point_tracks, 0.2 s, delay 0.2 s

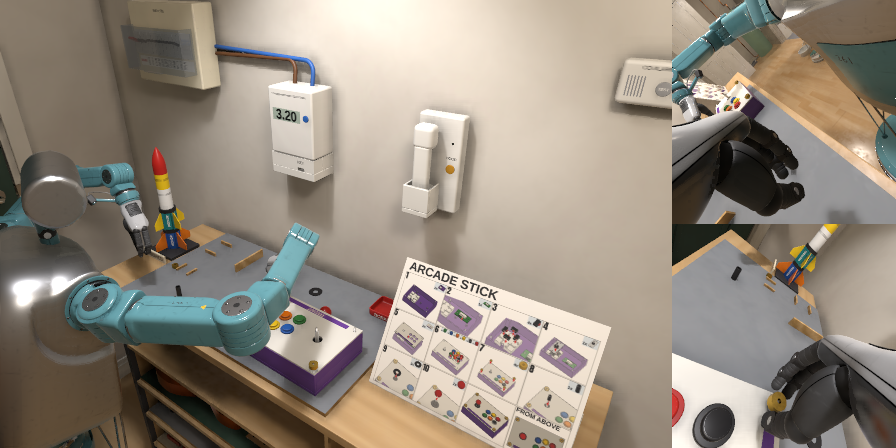R -146 176 1281, 1 89 46, -53 -38 76, 25, tips 15 27 124, 24 67 125, 6 67 125. L -559 73 1385, 1 89 46, -69 -33 65, 15, tips 15 -32 124, 24 -62 125, 6 -61 125. Base. Camera 842, -1 -89 -46
0: (277.0, 250.5, 1.226)
1: (283.9, 293.7, 1.264)
2: (276.4, 285.4, 1.298)
3: (0.015, 0.027, 0.124)
4: (0.024, 0.067, 0.125)
5: (0.006, 0.067, 0.125)
10: (131.5, 211.0, 1.329)
11: (137.6, 246.4, 1.396)
12: (142.7, 250.8, 1.374)
13: (0.015, -0.032, 0.124)
14: (0.024, -0.062, 0.125)
15: (0.006, -0.061, 0.125)
base: (0.000, 0.000, 0.000)

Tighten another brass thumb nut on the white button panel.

0: (276.9, 249.9, 1.226)
1: (285.9, 289.3, 1.279)
2: (274.0, 288.4, 1.283)
3: (0.015, 0.032, 0.124)
4: (0.024, 0.061, 0.125)
5: (0.006, 0.061, 0.125)
10: (131.4, 210.9, 1.329)
11: (137.4, 246.3, 1.396)
12: (142.6, 250.7, 1.373)
14: (0.024, -0.061, 0.126)
